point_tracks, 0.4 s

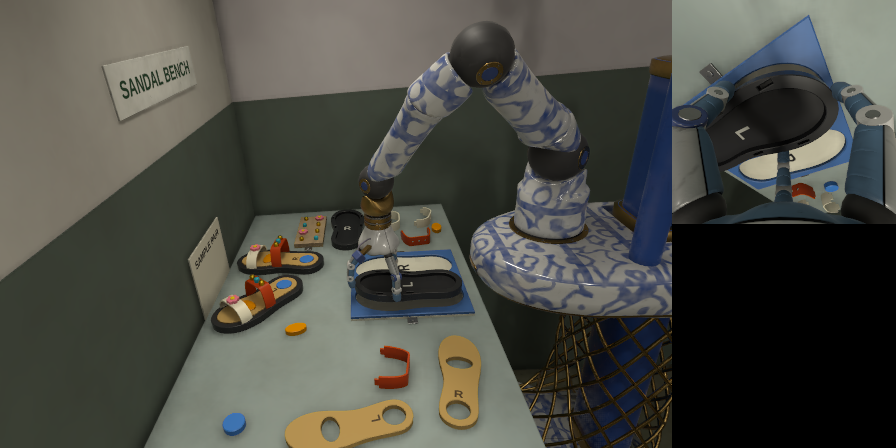R 104 134 1026, 8 89 45, -46 -37 81, 117, tips 0 -68 148, 56 32 149, -59 33 148. Base. Camera 638, -9 -89 -44
0: (377.5, 235.0, 0.972)
1: (395.9, 294.3, 0.970)
2: (364.4, 266.7, 1.082)
3: (0.000, -0.068, 0.148)
4: (0.056, 0.032, 0.149)
5: (-0.059, 0.033, 0.148)
base: (0.000, 0.000, 0.000)

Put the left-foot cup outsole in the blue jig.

0: (377.9, 242.9, 0.981)
1: (395.3, 299.7, 0.984)
2: (367.0, 275.4, 1.084)
3: (-0.001, -0.045, 0.149)
4: (0.025, 0.018, 0.148)
5: (-0.025, 0.015, 0.147)
